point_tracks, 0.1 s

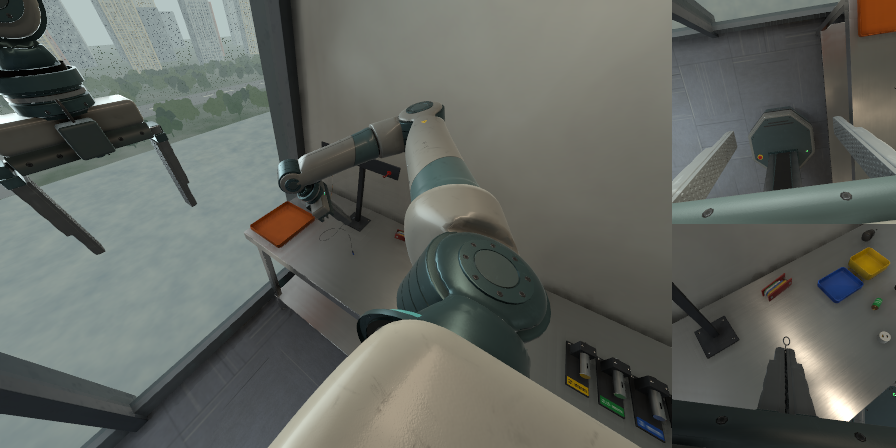R 35 -14 762, 59 43 69, 19 75 -63, 1. L -308 -8 364, 0 73 69, 61 -54 58, 128. Camera 742, 0 -73 -69
0: (323.5, 201.7, 0.679)
1: (344.7, 216.7, 0.768)
2: (346.1, 221.3, 0.755)
10: (89.9, 147.0, 0.281)
11: (190.1, 196.2, 0.407)
12: (88.7, 245.3, 0.321)

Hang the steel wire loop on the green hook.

0: (321.0, 193.1, 0.671)
1: (343.5, 203.7, 0.766)
2: (346.3, 208.6, 0.752)
10: (90.0, 147.2, 0.281)
11: (190.2, 196.3, 0.407)
12: (88.9, 245.5, 0.321)
